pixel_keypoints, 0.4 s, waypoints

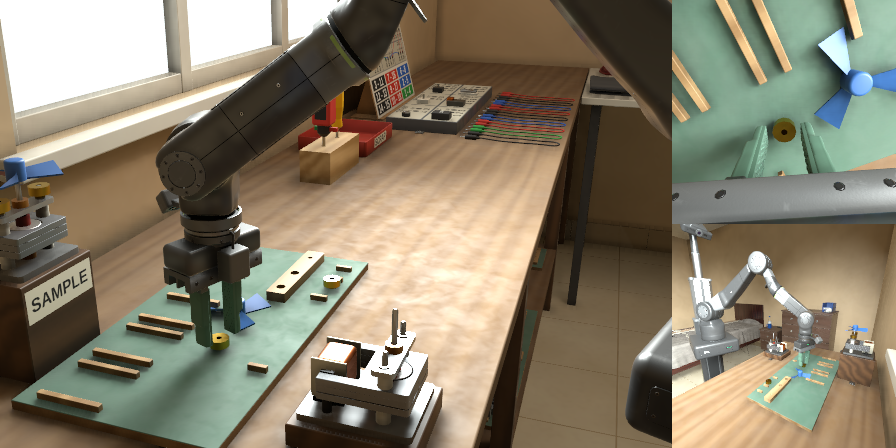R -142 126 886, 0 94 35, 64 -27 72, 34. Base. Camera 466, 0 -94 -35

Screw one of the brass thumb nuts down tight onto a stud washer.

R377524503376666517389656490 B500500500
